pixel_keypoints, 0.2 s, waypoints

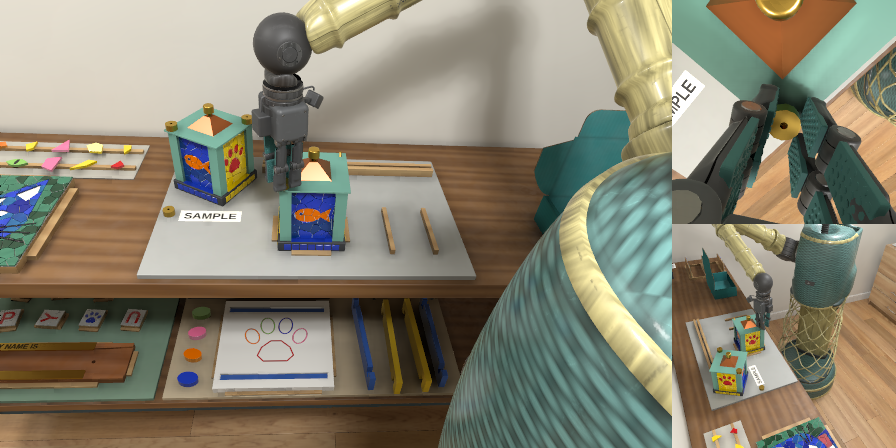R -94 -88 837, -7 77 64, 50 58 -64, 20. Camera 1512, 7 -77 -64

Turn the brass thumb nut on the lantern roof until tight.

R447334500447421494447430507
